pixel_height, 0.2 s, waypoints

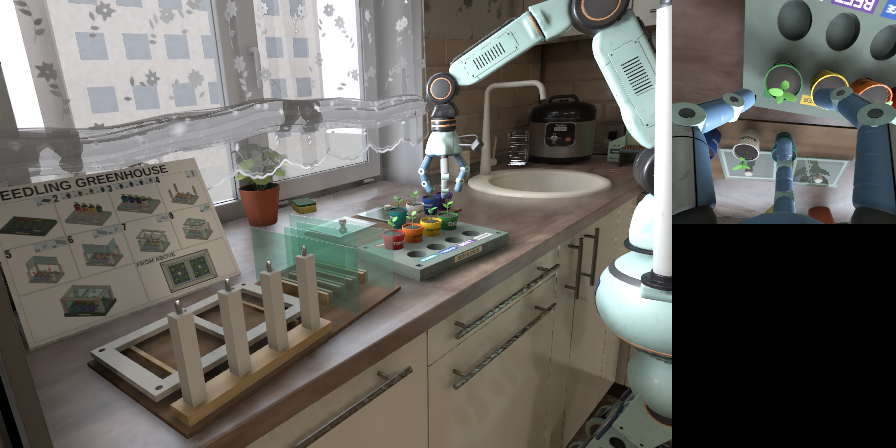R 262 266 1149, 1 100 0, -94 1 -33, 64, tips 0 -40 146, 35 20 147, -34 20 146. Base. Camera 397, -2 28 96, 100 7 0

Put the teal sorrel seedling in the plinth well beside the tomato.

R412182139500510500500t500501500i499500499m499500500 B500500500
